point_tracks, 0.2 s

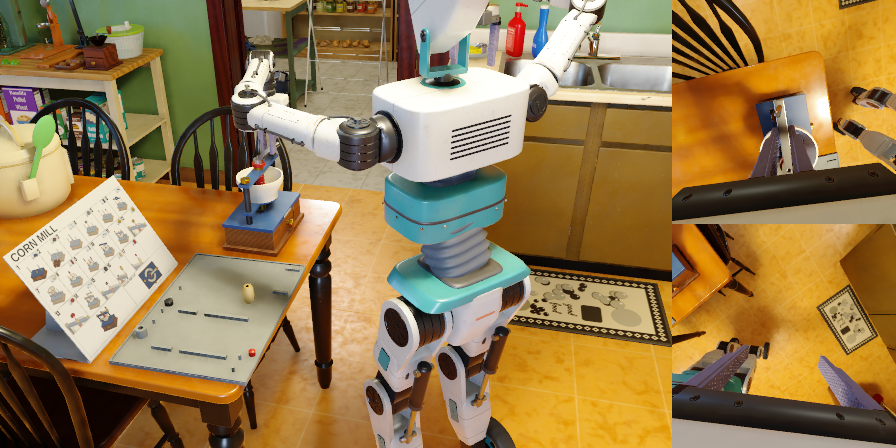R 397 -459 1853, 3 87 49, 86 -27 43, 128. L -199 -221 1883, 2 87 48, 94 15 -30, 17. Base. Camera 1732, -3 -87 -49
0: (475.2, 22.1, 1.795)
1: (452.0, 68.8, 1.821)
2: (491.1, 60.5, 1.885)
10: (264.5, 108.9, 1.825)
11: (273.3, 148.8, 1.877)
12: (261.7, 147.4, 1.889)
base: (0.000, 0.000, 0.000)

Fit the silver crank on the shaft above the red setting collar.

10: (263.4, 108.8, 1.826)
11: (274.6, 148.8, 1.877)
12: (258.1, 147.2, 1.891)
